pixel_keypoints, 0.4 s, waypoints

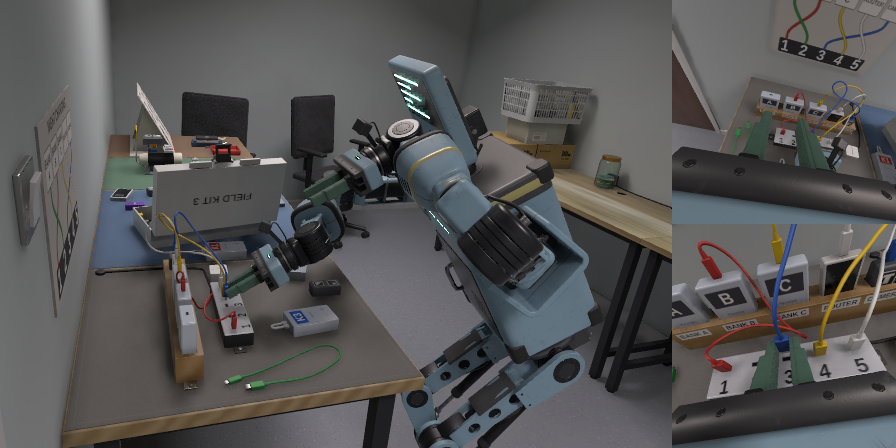R -228 142 1149, -86 50 -13, -35 -38 86, 15. L -41 -52 991, -86 50 -13, -34 -37 86, 30. Base. Camera 630, 9 -93 -35

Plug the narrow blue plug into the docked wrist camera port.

R445560502397605508395598497 B500500500
